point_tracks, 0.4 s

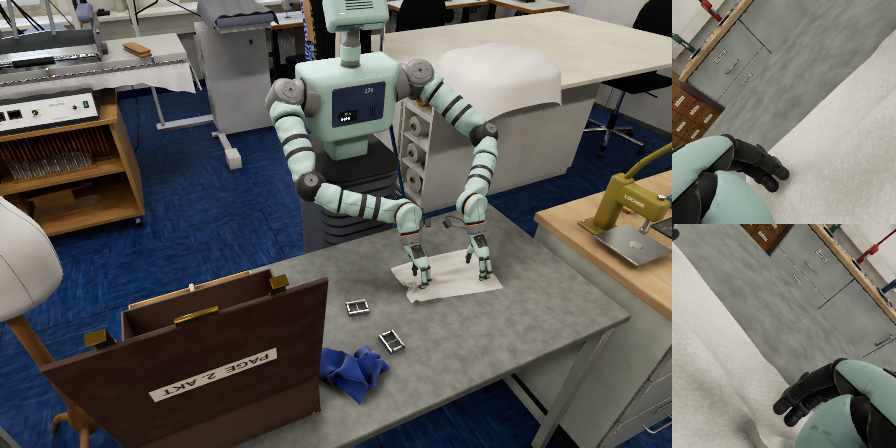R 249 164 1281, 2 79 61, 32 57 -76, 40, tips 13 13 105, 18 66 105, 3 66 105. L 431 139 1328, 1 79 61, -32 -58 75, 66, tips 13 0 105, 18 -78 105, 3 -78 105. Base. Camera 935, -2 -80 -61
0: (422.5, 247.3, 1.208)
1: (413.6, 271.3, 1.304)
2: (423.0, 284.6, 1.258)
3: (0.013, 0.013, 0.105)
4: (0.018, 0.066, 0.105)
5: (0.003, 0.066, 0.105)
10: (482.0, 238.1, 1.254)
11: (466.6, 259.0, 1.360)
12: (482.3, 277.2, 1.296)
13: (0.013, 0.000, 0.105)
14: (0.018, -0.078, 0.105)
15: (0.003, -0.078, 0.105)
base: (0.000, 0.000, 0.000)

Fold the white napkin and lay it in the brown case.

0: (423.1, 247.8, 1.209)
1: (413.7, 271.1, 1.306)
2: (423.9, 285.7, 1.257)
3: (0.013, 0.010, 0.104)
4: (0.018, 0.068, 0.105)
5: (0.003, 0.068, 0.105)
10: (482.1, 239.5, 1.257)
11: (466.2, 259.5, 1.365)
12: (482.2, 278.4, 1.300)
15: (0.003, -0.081, 0.106)
